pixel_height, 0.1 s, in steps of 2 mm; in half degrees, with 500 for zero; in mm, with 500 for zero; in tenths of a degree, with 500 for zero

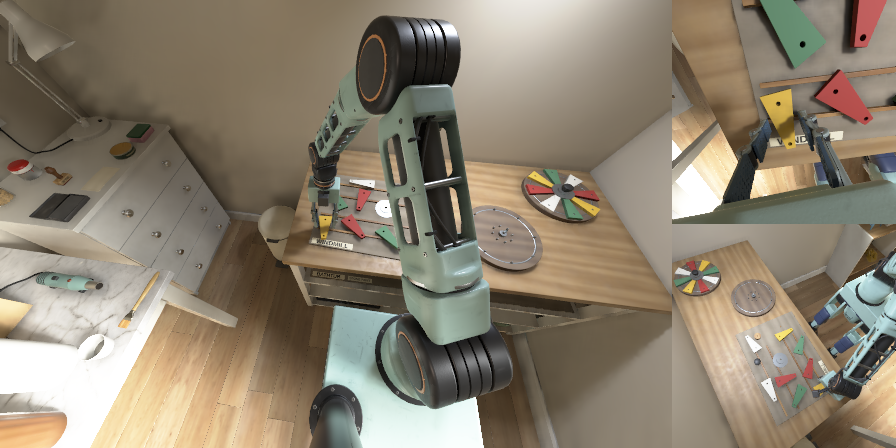R -40 678 445, -3 99 -13, 100 2 -5, 50. Base. Camera 1508, 0 84 54, 100 0 0

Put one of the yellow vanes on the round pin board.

R324223409500500500500 B500500500
